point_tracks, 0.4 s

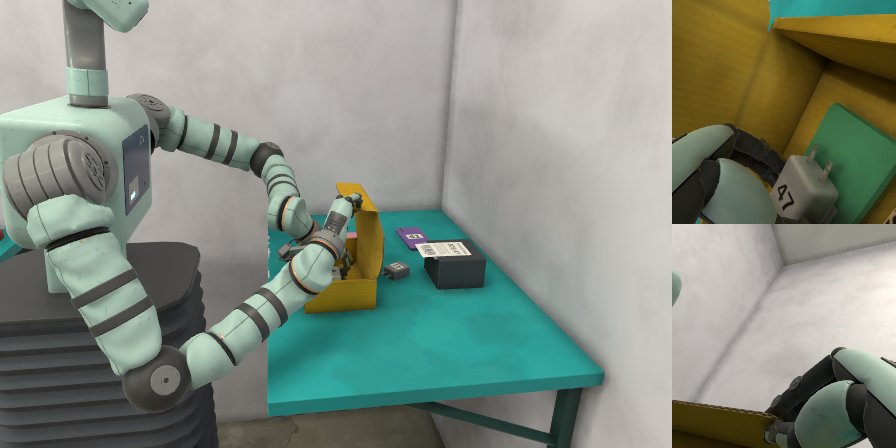R 34 -35 985, 40 -19 90, 28 -91 -31, 0, tips 10 32 104, 17 40 105, 3 43 105. L -9 115 1128, -3 75 66, -99 5 -11, 35, tips 13 -15 104, 17 -62 105, 4 -62 105. Base. Camera 541, 0 -93 -36
0: (327.3, 215.9, 0.878)
1: (350.5, 210.2, 0.989)
2: (353.4, 201.0, 0.982)
3: (0.010, 0.032, 0.104)
4: (0.017, 0.040, 0.105)
5: (0.003, 0.043, 0.105)
10: (332.6, 234.3, 1.049)
11: (319.3, 273.4, 1.125)
12: (342.8, 271.9, 1.131)
13: (0.013, -0.015, 0.104)
14: (0.017, -0.062, 0.105)
15: (0.004, -0.062, 0.105)
base: (0.000, 0.000, 0.000)

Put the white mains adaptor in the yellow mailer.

0: (327.2, 214.2, 0.876)
1: (350.3, 209.1, 0.987)
2: (353.3, 199.8, 0.981)
3: (0.017, 0.064, 0.085)
4: (0.016, 0.020, 0.092)
5: (0.004, 0.030, 0.096)
10: (332.5, 235.8, 1.051)
11: (322.3, 274.5, 1.128)
12: (339.3, 273.4, 1.132)
13: (0.016, -0.036, 0.099)
14: (0.017, -0.049, 0.102)
15: (0.004, -0.053, 0.102)
